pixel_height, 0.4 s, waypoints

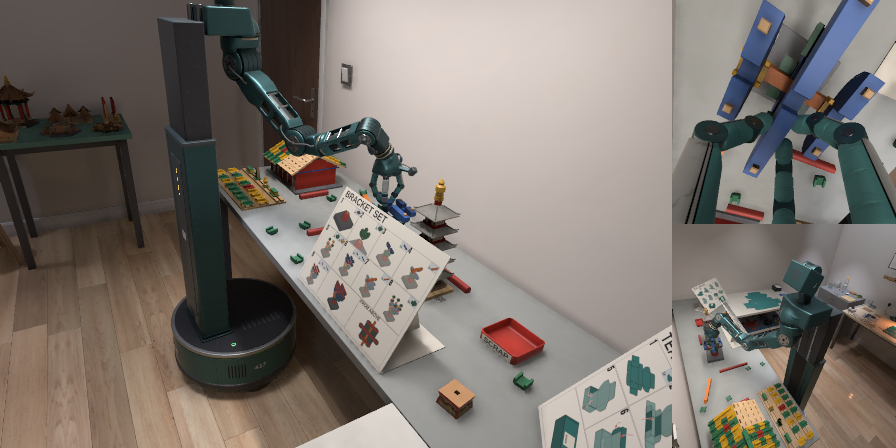R 188 566 1300, 4 100 0, -94 4 -35, 21, tips 0 -22 153, 15 8 151, -15 9 151. Base. Camera 729, 2 45 89, 100 -5 0

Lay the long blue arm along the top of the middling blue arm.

R384201155501500500485t500509496i499494499m500495499 B500500500
